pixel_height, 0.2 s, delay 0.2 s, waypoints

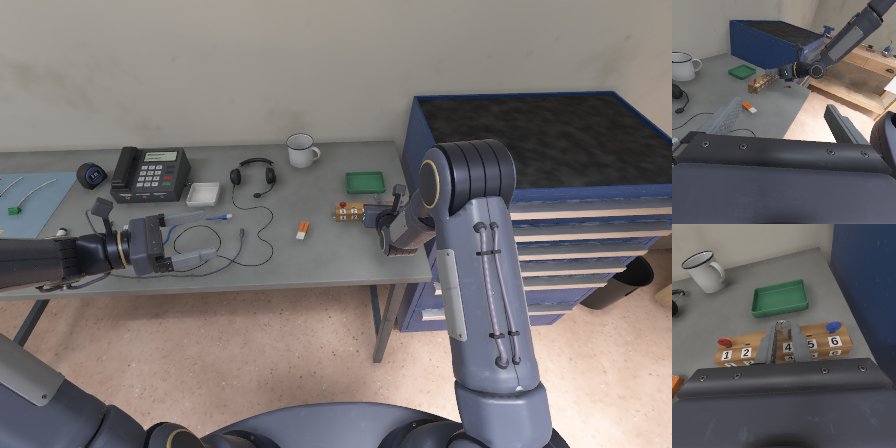R 116 648 627, -10 42 90, 99 12 5, 19. L -255 490 392, 88 20 42, 45 -14 -88, 110. Camera 709, 0 76 65, 100 0 0

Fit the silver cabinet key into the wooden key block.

R376205048499500500482 L203233218500500500500
